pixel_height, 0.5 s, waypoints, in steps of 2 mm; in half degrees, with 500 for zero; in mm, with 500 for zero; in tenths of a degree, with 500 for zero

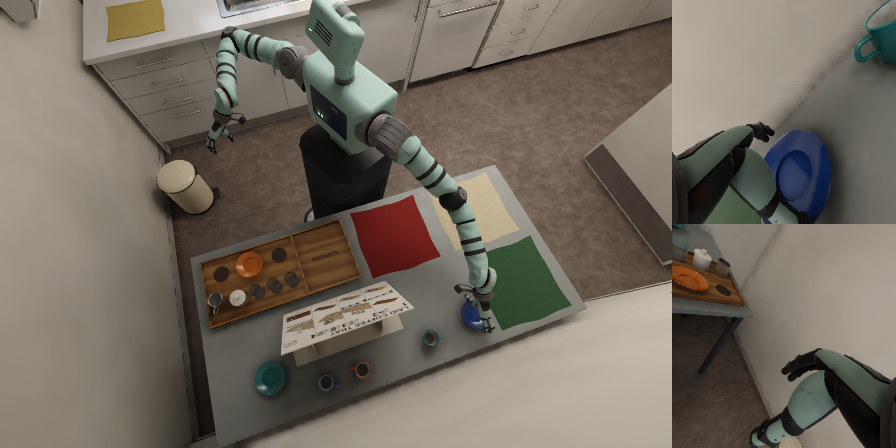R -475 1004 783, 0 100 -1, -75 0 -66, 72, tips 13 -3 105, 18 81 105, 3 82 106. L 508 1208 145, 1 100 -4, -37 4 93, 81, tips 13 30 89, 18 -109 90, 3 -110 91. Base. Camera 2066, -2 92 40, 100 2 0

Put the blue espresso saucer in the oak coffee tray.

R222145531500500500501t500500500i500500500m500500500 L473313425500500500500t500500500i500500500m500500500 B500500500
